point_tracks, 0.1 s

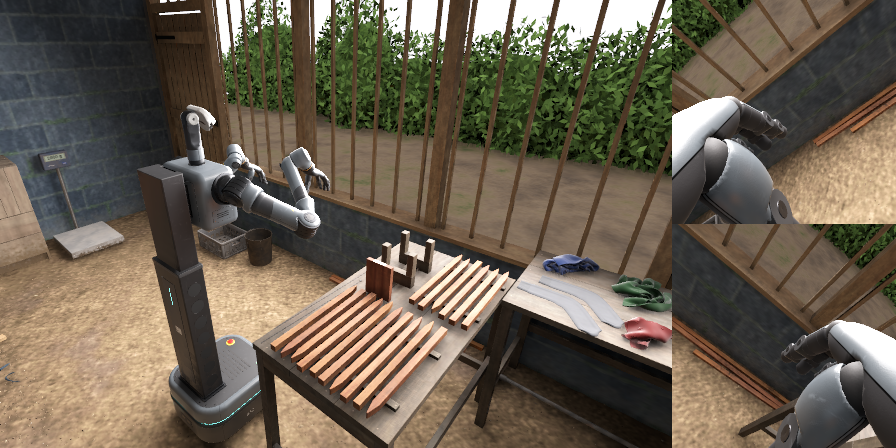R -104 -162 1863, 0 90 44, 64 -34 69, 96, tips 17 -13 122, 29 106 123, 6 107 125, -18 107 121. L -433 -214 2074, 0 90 44, -64 34 -69, 96, tips 17 13 122, 29 -106 123, 6 -107 125, -18 -107 121. Base. Camera 1815, 0 -90 -44
0: (313.1, 165.8, 1.810)
1: (305.4, 193.0, 1.822)
2: (321.5, 186.4, 1.903)
3: (0.017, -0.013, 0.122)
4: (0.029, 0.106, 0.123)
5: (0.006, 0.107, 0.125)
6: (-0.018, 0.107, 0.121)
10: (253.1, 162.1, 2.021)
11: (246.6, 186.4, 2.034)
12: (263.3, 180.8, 2.114)
13: (0.017, 0.013, 0.122)
14: (0.029, -0.106, 0.123)
15: (0.006, -0.107, 0.125)
16: (-0.018, -0.107, 0.121)
base: (0.000, 0.000, 0.000)

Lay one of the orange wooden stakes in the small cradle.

0: (313.3, 166.0, 1.808)
1: (305.6, 193.1, 1.821)
2: (321.7, 186.5, 1.901)
10: (253.2, 162.1, 2.019)
11: (246.7, 186.5, 2.032)
12: (263.4, 180.7, 2.112)
base: (0.066, -0.004, -0.118)
